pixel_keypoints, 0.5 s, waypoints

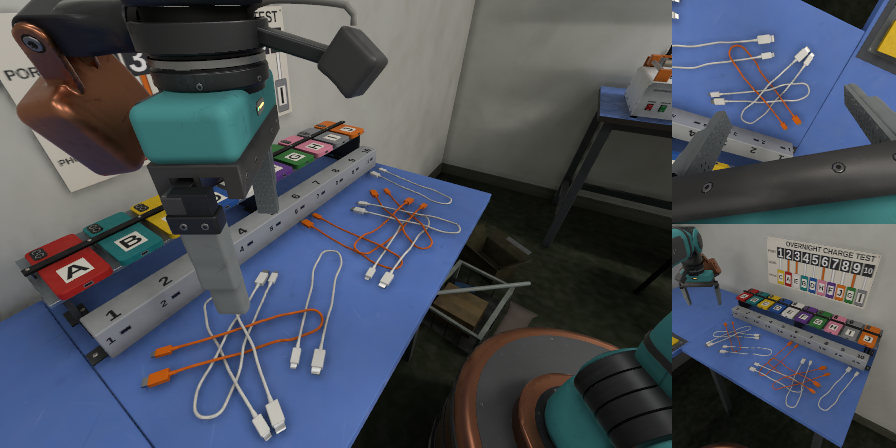R -69 13 248, 2 80 59, -2 59 -80, 110. Camera 403, -2 -80 -59

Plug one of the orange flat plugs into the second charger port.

R299510851349601660334691897
